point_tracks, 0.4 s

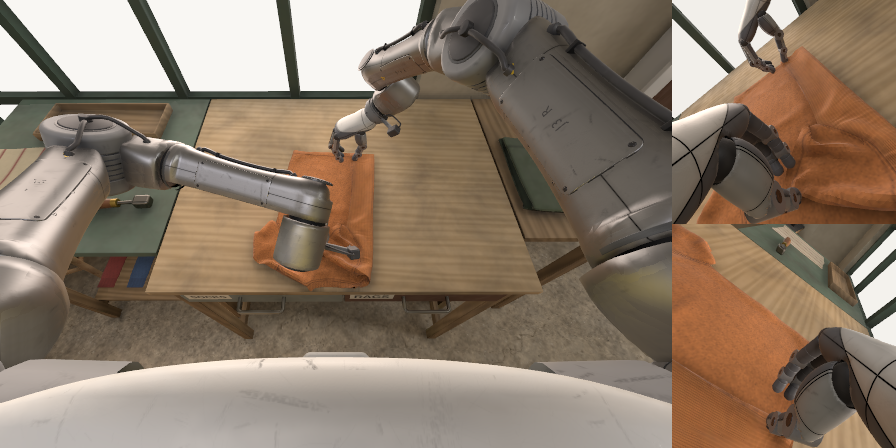R 35 -195 829, 0 51 86, -100 -7 4, 22, tips 15 31 134, 25 69 135, 6 70 135, -12 70 131. L -38 44 683, 0 52 86, 0 86 -52, 22, tips 15 -32 134, 25 -70 135, 6 -70 135, -12 -70 132. Base. Head 0 59. Camera 1447, 0 -51 -86
0: (348.7, 121.7, 0.726)
1: (354.2, 156.0, 0.828)
2: (339.7, 155.2, 0.830)
3: (0.015, 0.031, 0.134)
4: (0.025, 0.069, 0.135)
5: (0.006, 0.070, 0.135)
6: (-0.012, 0.070, 0.131)
10: (316.0, 214.2, 0.580)
11: (318.8, 249.4, 0.672)
12: (319.3, 233.8, 0.694)
13: (0.015, -0.032, 0.134)
14: (0.025, -0.070, 0.135)
15: (0.006, -0.070, 0.135)
16: (-0.012, -0.070, 0.132)
base: (0.000, 0.000, 0.000)
head: (0.001, 1.028)

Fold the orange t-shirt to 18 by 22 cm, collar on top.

0: (348.8, 121.4, 0.725)
1: (354.3, 155.8, 0.827)
2: (339.8, 154.9, 0.829)
3: (0.016, 0.031, 0.135)
10: (316.0, 213.8, 0.579)
11: (318.8, 249.2, 0.671)
12: (319.3, 233.5, 0.692)
13: (0.016, -0.031, 0.134)
14: (0.025, -0.069, 0.135)
16: (-0.012, -0.069, 0.131)
